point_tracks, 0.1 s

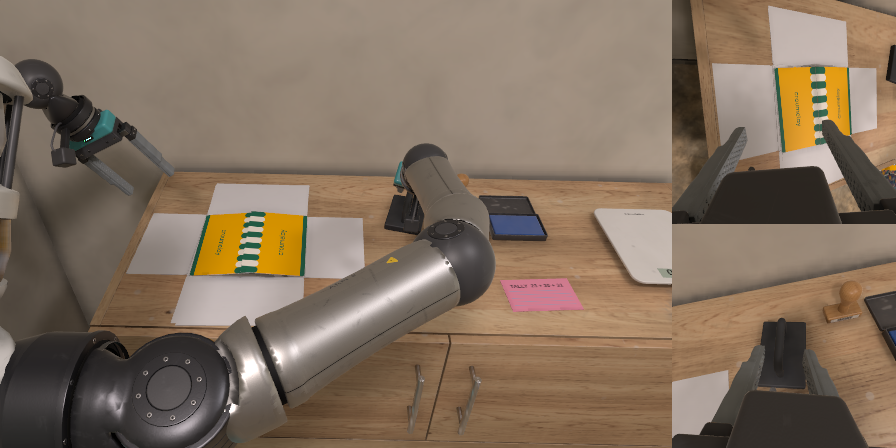R 152 -64 1006, 7 10 99, 95 29 -10, 40. L -333 -80 909, 43 53 73, 90 -35 -27, 80. Camera 1484, 2 -77 -64
0: (418.3, 178.8, 0.887)
1: (398.2, 185.9, 1.009)
2: (428.0, 194.6, 1.003)
10: (93.1, 132.7, 0.821)
11: (168.6, 166.8, 0.895)
12: (123.6, 188.0, 0.922)

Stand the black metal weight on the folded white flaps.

0: (415.1, 181.4, 0.915)
1: (396.3, 188.1, 1.038)
2: (425.2, 196.6, 1.031)
10: (93.2, 132.7, 0.821)
11: (168.7, 166.8, 0.895)
12: (123.7, 188.0, 0.923)
